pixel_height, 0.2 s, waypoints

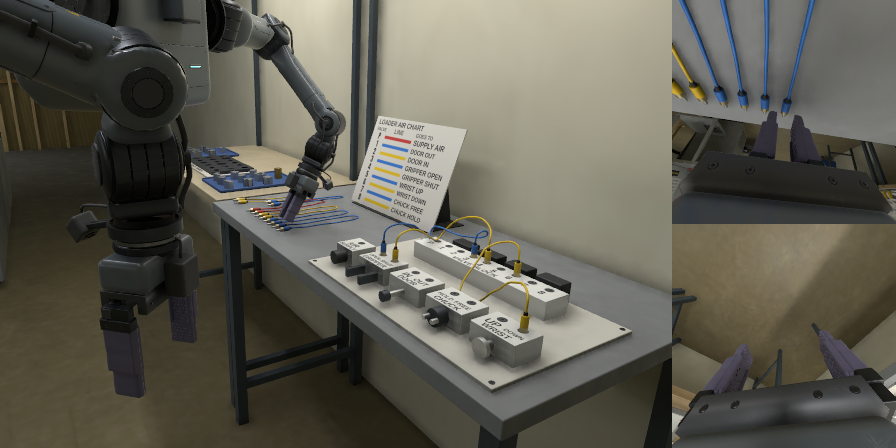R -185 298 477, 0 100 0, 23 0 97, 94. L -133 411 1379, -43 87 -24, 49 0 -87, 22. Base. Camera 456, 0 30 95, 100 -1 0

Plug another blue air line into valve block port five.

R158354157 L286220029500499500500 B500500500
